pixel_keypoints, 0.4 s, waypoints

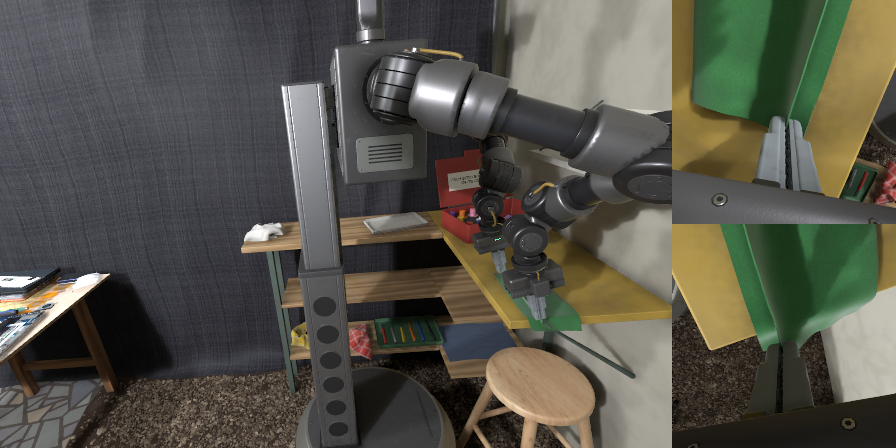R 470 206 803, 34 88 33, 94 -31 -15, 2. L 481 127 1008, 33 88 33, -94 30 16, 2. Base. Camera 548, -8 -93 -36

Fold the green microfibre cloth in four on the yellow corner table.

R689572505694638504701635506 L653514505658568504663567505 B500500500
